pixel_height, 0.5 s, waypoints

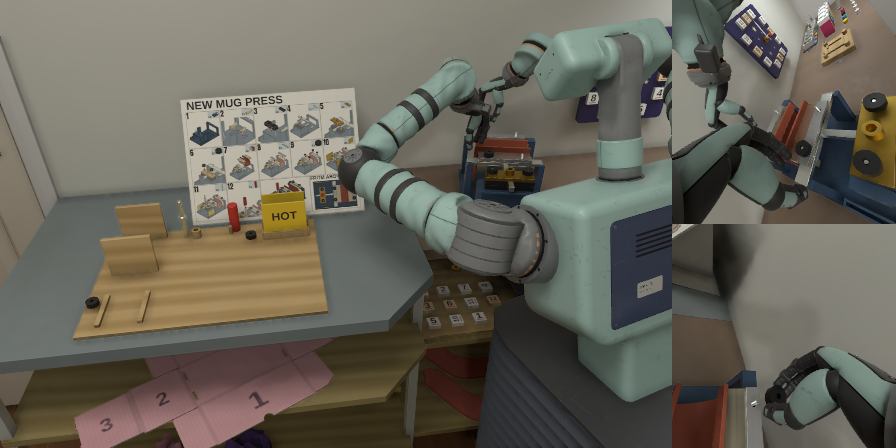R 376 517 1293, 0 100 0, -62 0 79, 17, tips 13 23 105, 18 54 105, 3 52 105. L 310 522 1145, 0 100 1, -66 1 -75, 33, tips 13 -16 104, 18 -62 105, 3 -63 106. Base. Camera 688, -2 54 84, 100 3 0

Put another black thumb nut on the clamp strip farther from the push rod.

R485123151500494501485t502512497i499493498m500497499 L447144173500500501499t500501500i500500500m500500500 B500500500
